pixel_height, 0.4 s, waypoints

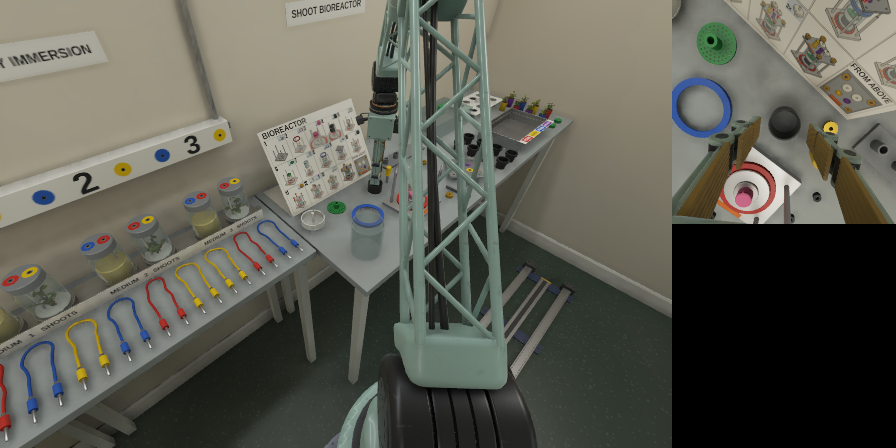R 151 655 956, 0 100 0, 23 0 97, 74. Base. Camera 738, 0 69 72, 100 0 0

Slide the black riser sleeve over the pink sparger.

R374181038500500500500 B500500500
